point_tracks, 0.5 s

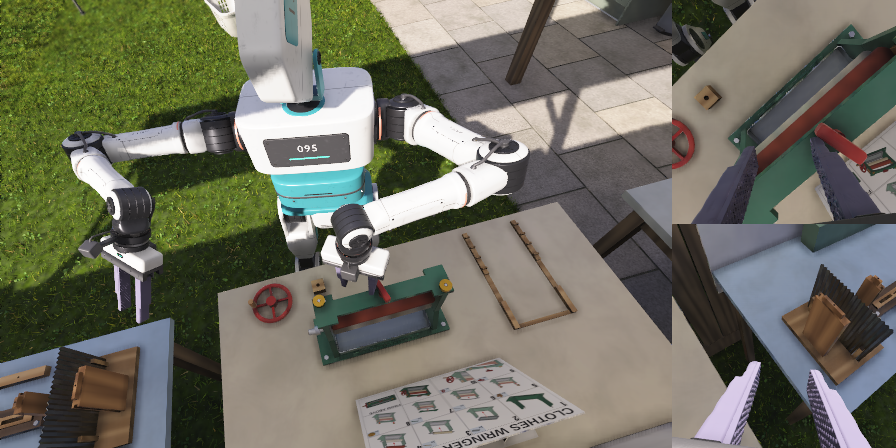R -453 192 728, -22 90 39, -87 -36 33, 50. L 53 144 772, 10 54 83, 93 24 -27, 56. Base. Camera 1017, -9 -54 -84
0: (131.3, 263.3, 0.682)
1: (143.1, 315.8, 0.717)
2: (122.3, 302.0, 0.740)
10: (354.9, 261.0, 0.672)
11: (373.0, 288.2, 0.762)
12: (342.4, 279.0, 0.783)
base: (0.000, 0.000, 0.000)

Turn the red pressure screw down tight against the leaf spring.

0: (131.4, 263.1, 0.682)
1: (143.2, 315.6, 0.717)
2: (122.4, 301.7, 0.740)
10: (374.9, 258.8, 0.671)
11: (390.8, 281.3, 0.768)
12: (358.4, 281.3, 0.776)
